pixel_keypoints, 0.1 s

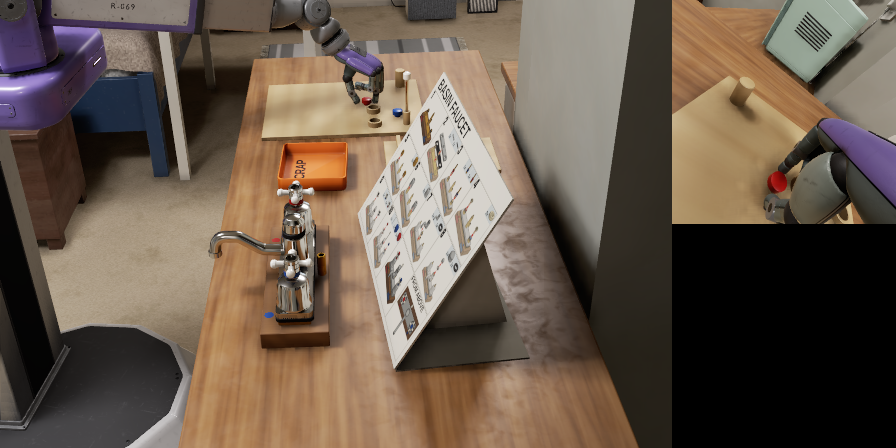R 68 -281 1953, 4 85 53, 99 2 -11, 11, tips 15 26 122, 15 67 123, 6 36 87, -9 31 78, -18 32 70. Camera 824, -4 -85 -53

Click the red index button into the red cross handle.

R528234500525311500535311500t501505500i500496499m500500500r500500499l500500501
